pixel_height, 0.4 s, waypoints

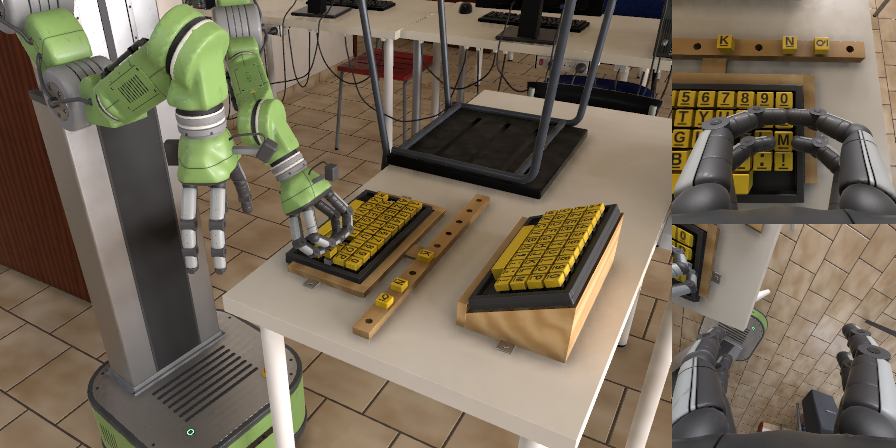R -172 443 733, 2 100 1, -11 1 -99, 126, tips 18 -74 147, 18 74 147, -18 74 147, -18 -74 147. L -20 603 933, 48 82 -31, -55 0 -83, 0, tips 18 8 126, 18 -4 126, -18 -16 131, -18 16 131. Base. Camera 653, -2 51 86, 100 4 0

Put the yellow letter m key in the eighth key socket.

R220231210500499500500 L338252038500499500500t500505503i500496502m500508496r500491496 B500500500
